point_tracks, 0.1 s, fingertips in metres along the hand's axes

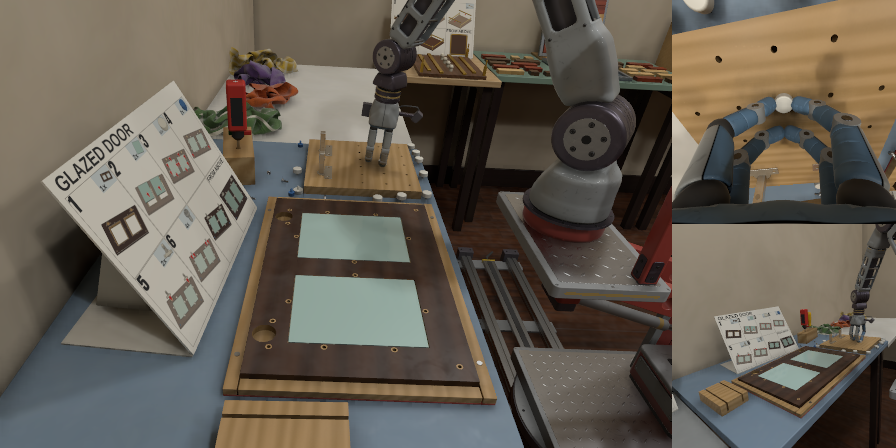R 101 -166 1231, -12 84 53, -13 52 -84, 16, tips 19 -16 146, 18 16 146, -18 7 143, -18 -7 143. Base. Camera 1356, 5 -85 -53
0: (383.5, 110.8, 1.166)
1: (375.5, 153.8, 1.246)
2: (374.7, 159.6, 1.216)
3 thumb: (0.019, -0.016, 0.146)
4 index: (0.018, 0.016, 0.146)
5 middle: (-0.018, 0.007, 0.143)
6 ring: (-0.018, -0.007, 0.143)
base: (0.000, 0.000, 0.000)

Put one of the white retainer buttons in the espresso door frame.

0: (383.8, 109.0, 1.164)
1: (375.5, 153.4, 1.237)
2: (375.0, 156.7, 1.220)
3 thumb: (0.019, -0.006, 0.143)
4 index: (0.018, 0.003, 0.142)
5 middle: (-0.018, 0.002, 0.141)
6 ring: (-0.018, -0.003, 0.142)
